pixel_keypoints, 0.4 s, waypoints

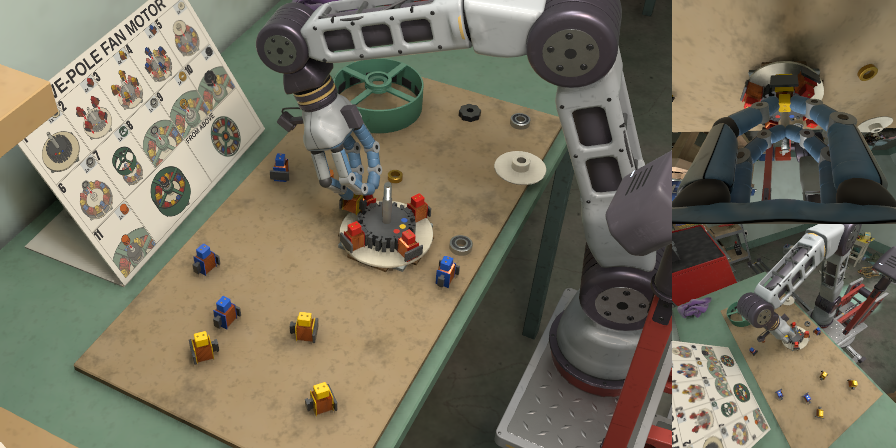R 36 -57 1356, 39 79 48, 47 -62 63, 9, tips 18 -11 146, 18 14 147, -18 7 144, -18 -4 144. Base. Camera 1005, -1 -72 -70

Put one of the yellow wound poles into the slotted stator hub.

R491359511519462512526451508t500511495i500484492m500493496r500509496 B500500500
